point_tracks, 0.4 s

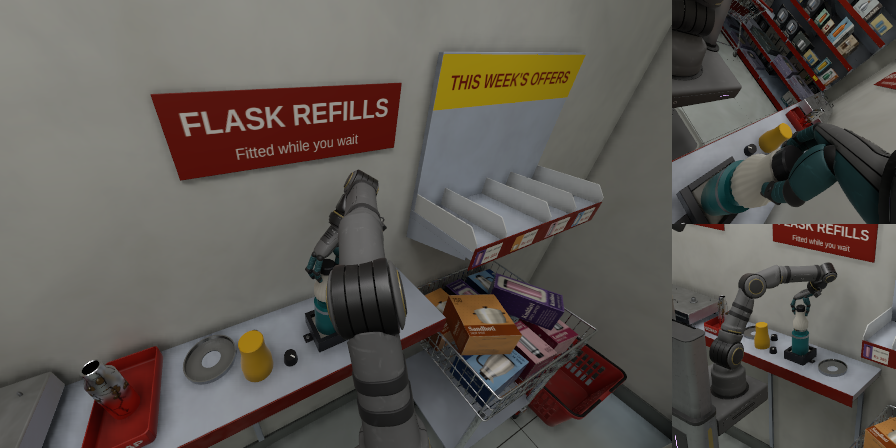R -21 117 623, 0 84 54, -79 33 -51, 35, tips 13 15 104, 18 63 105, 3 63 105. Base. Camera 653, 0 -84 -54
0: (325.4, 230.4, 0.557)
1: (335.6, 267.1, 0.637)
2: (316.7, 277.0, 0.608)
3: (0.013, 0.015, 0.104)
4: (0.018, 0.063, 0.105)
5: (0.003, 0.063, 0.105)
base: (0.000, 0.000, 0.000)

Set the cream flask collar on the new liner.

0: (327.3, 236.5, 0.563)
1: (334.8, 273.3, 0.638)
2: (321.1, 280.7, 0.618)
3: (0.015, 0.039, 0.097)
4: (0.017, 0.047, 0.101)
5: (0.003, 0.054, 0.102)
